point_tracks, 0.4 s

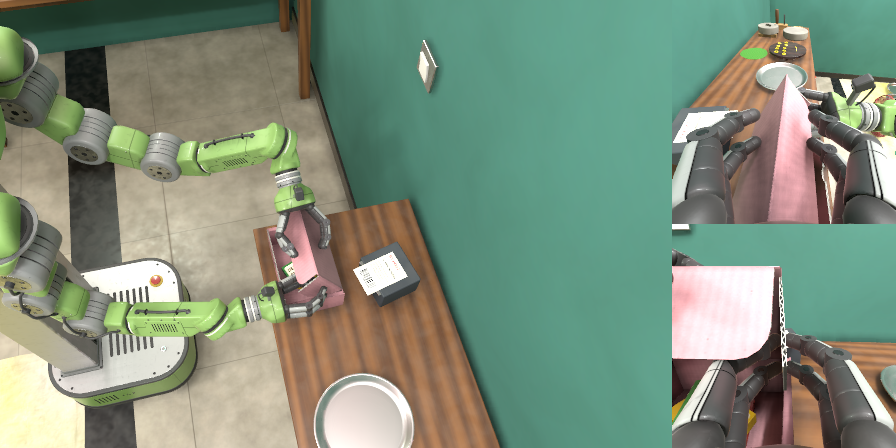R -36 156 1288, 95 -24 18, 30 83 -47, 0, tips 18 -9 146, 18 7 146, -18 7 146, -18 -9 146. L -66 55 1269, 27 96 3, -94 27 -21, 53, tips 18 34 147, 18 -35 146, -18 -35 147, -18 36 147. Base. Camera 2104, 5 -48 -88
0: (270.1, 302.7, 1.267)
1: (318.5, 285.2, 1.292)
2: (321.0, 292.8, 1.283)
3: (0.018, -0.009, 0.146)
4: (0.018, 0.007, 0.146)
5: (-0.018, 0.007, 0.146)
6: (-0.018, -0.009, 0.146)
10: (292.6, 196.8, 1.265)
11: (291.6, 251.1, 1.261)
12: (321.4, 242.4, 1.277)
13: (0.018, 0.034, 0.147)
14: (0.018, -0.035, 0.146)
15: (-0.018, -0.035, 0.147)
16: (-0.018, 0.036, 0.147)
base: (0.000, 0.000, 0.000)

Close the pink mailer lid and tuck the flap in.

0: (270.2, 302.8, 1.267)
1: (317.7, 282.7, 1.296)
2: (321.8, 295.5, 1.280)
3: (0.018, -0.018, 0.146)
4: (0.018, 0.017, 0.146)
5: (-0.018, 0.017, 0.146)
6: (-0.018, -0.017, 0.146)
10: (292.9, 196.9, 1.268)
11: (291.9, 251.0, 1.264)
12: (321.6, 242.3, 1.279)
13: (0.018, 0.035, 0.146)
15: (-0.018, -0.033, 0.146)
16: (-0.018, 0.028, 0.146)
